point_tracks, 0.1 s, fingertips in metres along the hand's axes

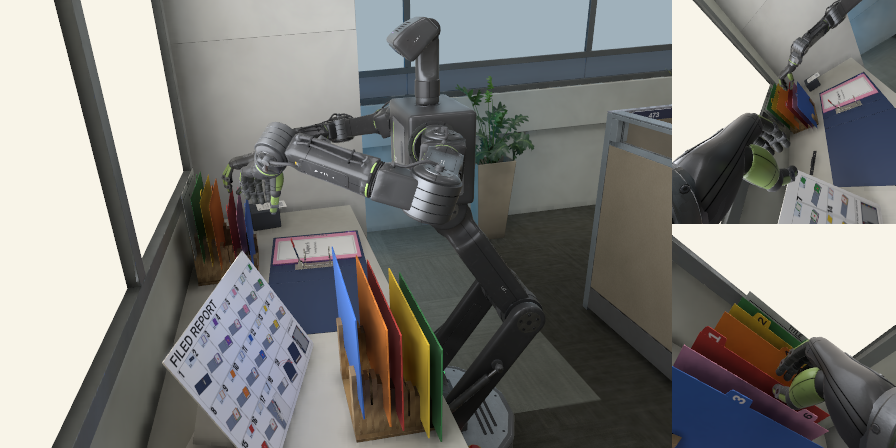R -322 -109 1650, -34 89 31, -93 -26 -26, 12, tips 15 34 125, 21 60 125, 4 61 125, -13 61 122, -28 63 109. L -146 -47 1147, -4 81 58, 42 54 -73, 29, tips 15 -25 124, 21 -69 125, 4 -69 125, -12 -70 122, -27 -72 109. Base. Camera 775, -7 -92 -38
0: (244.3, 153.7, 1.613)
1: (238.6, 190.2, 1.654)
2: (228.8, 187.4, 1.646)
3 thumb: (0.015, 0.034, 0.125)
4 index: (0.021, 0.060, 0.125)
5 middle: (0.004, 0.061, 0.125)
6 ring: (-0.013, 0.061, 0.122)
7 little: (-0.028, 0.063, 0.109)
10: (266.9, 153.3, 1.077)
11: (272.7, 207.5, 1.129)
12: (265.4, 196.1, 1.165)
13 thumb: (0.015, -0.025, 0.124)
14 index: (0.021, -0.069, 0.125)
15 middle: (0.004, -0.069, 0.125)
16 ring: (-0.012, -0.070, 0.122)
17 little: (-0.027, -0.072, 0.109)
base: (0.000, 0.000, 0.000)

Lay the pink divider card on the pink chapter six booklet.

0: (245.6, 156.1, 1.618)
1: (239.6, 192.5, 1.659)
2: (229.7, 189.6, 1.650)
4 index: (0.021, 0.061, 0.126)
7 little: (-0.027, 0.063, 0.109)
10: (266.9, 153.4, 1.077)
11: (272.6, 207.5, 1.129)
12: (265.4, 196.2, 1.165)
14 index: (0.021, -0.068, 0.126)
17 little: (-0.027, -0.071, 0.109)
